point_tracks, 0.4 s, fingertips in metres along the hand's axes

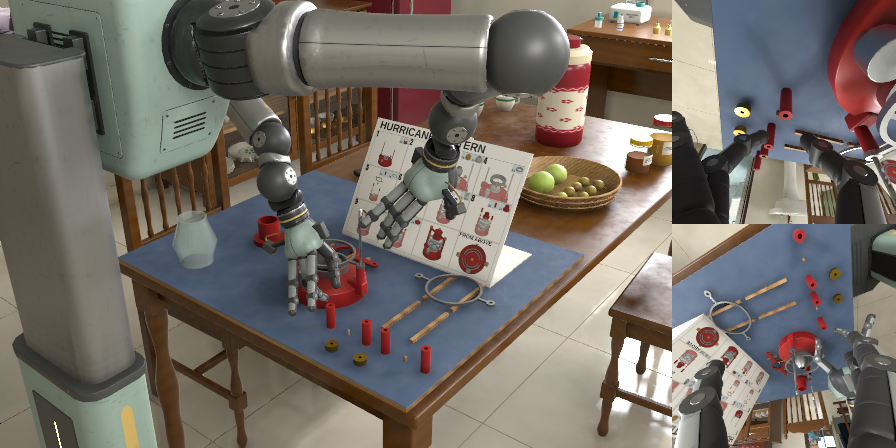R 147 -3 1347, -16 69 71, -87 24 -43, 126, tips 0 -76 145, 23 75 146, 0 74 146, -23 101 130. L -15 125 1466, 42 88 22, 44 -41 80, 34, tips 0 27 145, 23 -102 130, 0 -25 147, -23 -102 130. Base. Camera 863, -3 -90 -44
0: (433.3, 172.4, 1.262)
1: (449.0, 212.0, 1.378)
2: (382.2, 231.2, 1.315)
3 thumb: (0.000, -0.076, 0.145)
4 index: (0.023, 0.075, 0.146)
5 middle: (0.000, 0.074, 0.146)
6 ring: (-0.023, 0.101, 0.130)
10: (301.4, 233.0, 1.439)
11: (333.6, 280.2, 1.487)
12: (321.2, 293.4, 1.444)
13 thumb: (0.000, 0.027, 0.145)
14 index: (0.023, -0.102, 0.130)
15 middle: (0.000, -0.025, 0.147)
16 ring: (-0.023, -0.102, 0.130)
base: (0.000, 0.000, 0.000)

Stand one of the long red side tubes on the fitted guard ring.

3 thumb: (0.000, -0.076, 0.144)
4 index: (0.023, 0.074, 0.146)
5 middle: (0.000, 0.073, 0.146)
6 ring: (-0.023, 0.103, 0.129)
10: (301.6, 241.8, 1.448)
11: (333.5, 288.5, 1.496)
12: (321.2, 301.9, 1.453)
14 index: (0.023, -0.104, 0.129)
